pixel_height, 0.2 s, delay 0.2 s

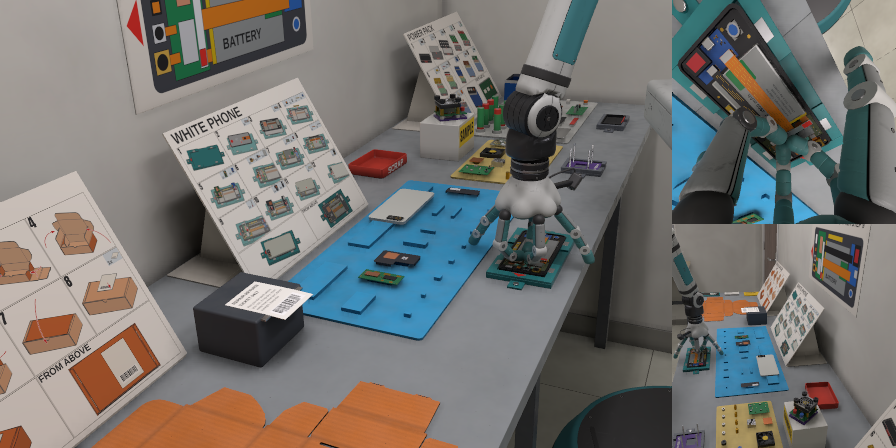R 288 558 1114, 0 100 0, -47 0 -89, 4, tips 0 -8 131, 97 -31 141, 7 8 133, -7 8 132, -100 -33 140. Base. Camera 576, -2 39 92, 100 6 0

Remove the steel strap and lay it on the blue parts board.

R525248035500500500496t500501499i500500500m498499498r502498498l502501501 B500500500
